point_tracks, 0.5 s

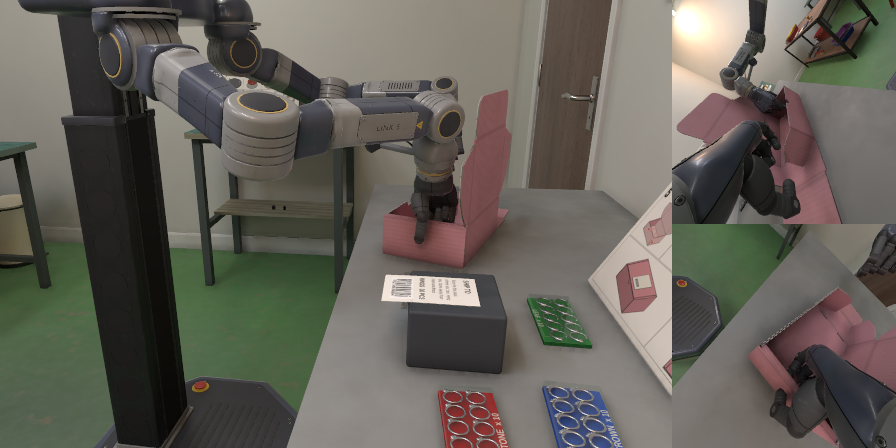R 153 40 922, -6 100 1, 22 0 98, 2, tips 21 34 105, 19 56 103, 6 46 63, -10 43 56, -22 42 51. L 251 -111 1187, 21 98 -5, 42 -5 91, 30, tips 16 -16 107, 16 -78 107, 6 -44 74, -10 -40 66, -22 -39 60. Base. Camera 1158, -1 -95 -32
0: (425.3, 177.9, 0.921)
1: (420.9, 245.9, 0.911)
2: (421.7, 245.4, 0.933)
3: (0.021, 0.034, 0.105)
4: (0.019, 0.056, 0.103)
5: (0.006, 0.046, 0.063)
6: (-0.010, 0.043, 0.056)
7: (-0.022, 0.042, 0.051)
10: (433.9, 123.3, 1.192)
11: (447.8, 174.7, 1.209)
12: (442.9, 173.9, 1.164)
13: (0.016, -0.016, 0.107)
14: (0.016, -0.078, 0.107)
15: (0.006, -0.044, 0.074)
16: (-0.010, -0.040, 0.066)
17: (-0.022, -0.039, 0.060)
base: (0.000, 0.000, 0.000)

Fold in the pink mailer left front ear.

0: (424.3, 183.0, 0.926)
1: (419.7, 250.7, 0.916)
2: (420.3, 250.3, 0.935)
3: (0.019, 0.047, 0.098)
4: (0.020, 0.049, 0.101)
5: (0.006, 0.046, 0.064)
6: (-0.011, 0.043, 0.056)
10: (452.5, 139.0, 1.167)
11: (457.3, 191.6, 1.203)
12: (450.3, 193.5, 1.162)
14: (0.015, -0.078, 0.107)
16: (-0.009, -0.040, 0.067)
17: (-0.021, -0.039, 0.059)
